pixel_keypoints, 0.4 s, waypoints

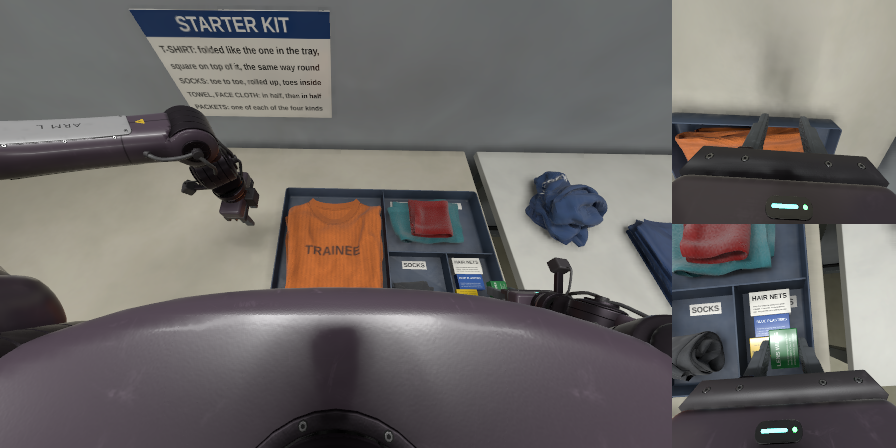R 424 173 573, 1 5 100, 100 2 -1, 39. L -236 -29 625, -1 38 92, 3 -92 38, 44. Base. Head 0 63. Camera 694, 0 -45 -89

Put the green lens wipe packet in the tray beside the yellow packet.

R709656486655627489676627489 L397449500417468500413499500 B500500500 E500500
